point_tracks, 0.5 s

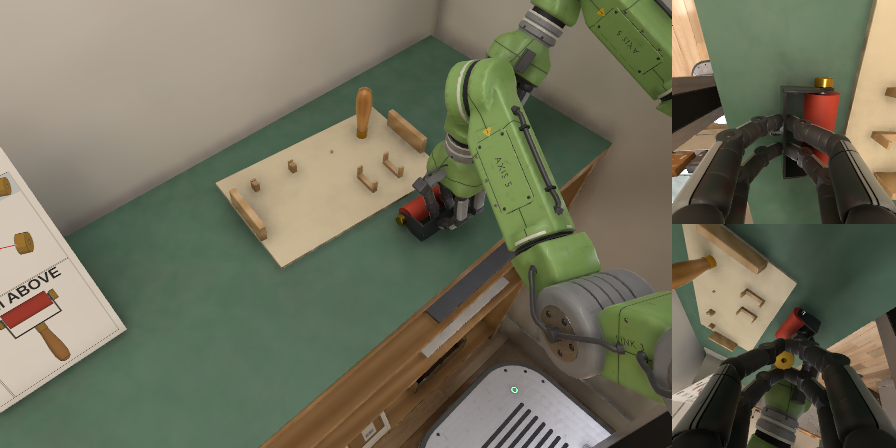R 218 -158 827, -47 76 45, 86 51 5, 0, tips 19 -3 146, 18 6 146, -18 4 146, -18 -5 145. L 183 -18 863, 0 60 80, -59 -65 48, 0, tips 18 5 146, 18 -7 145, -18 -6 146, -18 6 146. Base. Camera 712, 1 -60 -80
0: (520.4, 55.0, 0.773)
1: (467.0, 120.0, 0.826)
2: (477.7, 126.5, 0.827)
3: (0.019, -0.003, 0.146)
4: (0.018, 0.006, 0.146)
5: (-0.018, 0.004, 0.146)
6: (-0.018, -0.005, 0.145)
10: (459.7, 162.4, 0.766)
11: (441.3, 208.5, 0.868)
12: (449.6, 216.3, 0.858)
13: (0.018, 0.005, 0.146)
14: (0.018, -0.007, 0.145)
15: (-0.018, -0.006, 0.146)
16: (-0.018, 0.006, 0.146)
base: (0.000, 0.000, 0.000)

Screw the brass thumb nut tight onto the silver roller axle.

0: (520.8, 55.1, 0.772)
1: (467.3, 120.1, 0.826)
2: (478.0, 126.6, 0.827)
3: (0.019, 0.021, 0.131)
4: (0.018, -0.029, 0.123)
5: (-0.018, -0.029, 0.123)
6: (-0.018, 0.027, 0.124)
10: (435.3, 172.1, 0.748)
11: (434.5, 207.5, 0.857)
12: (442.7, 215.4, 0.848)
13: (0.018, -0.019, 0.131)
14: (0.018, 0.026, 0.123)
15: (-0.018, 0.028, 0.122)
16: (-0.018, -0.029, 0.123)
